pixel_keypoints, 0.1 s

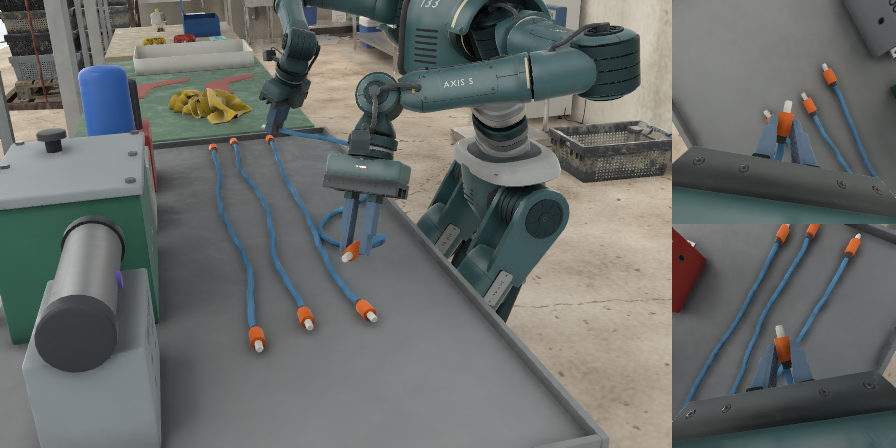R -140 -221 1625, -31 74 60, 60 -34 73, 18. L 28 29 999, -16 99 -2, -89 -14 44, 18. Base. Camera 518, -4 -92 -38

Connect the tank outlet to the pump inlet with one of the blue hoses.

R439286499421357498426354492 L512395527487515530499519535 B500500500
